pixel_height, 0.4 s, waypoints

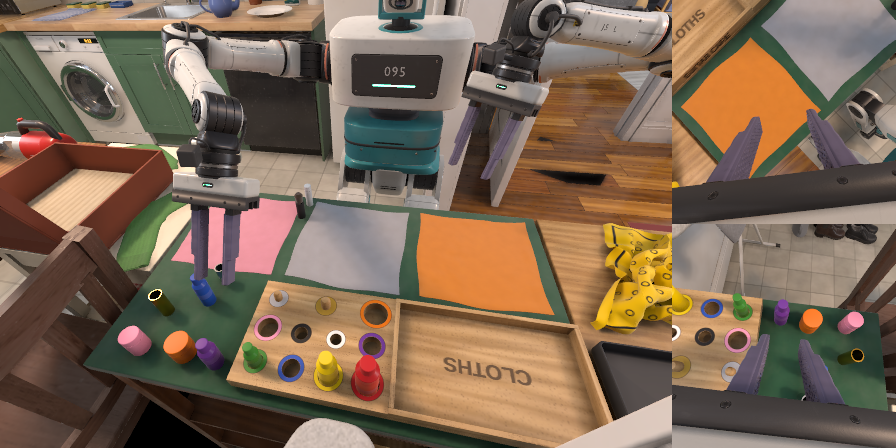R -225 420 314, -13 82 -56, -97 0 23, 40. L 260 375 537, -25 94 -23, -68 0 73, 62. Base. Camera 553, -3 70 71, 100 5 0

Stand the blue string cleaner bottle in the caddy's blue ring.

R196257119500498500503 L470165178500499500500 B500500500
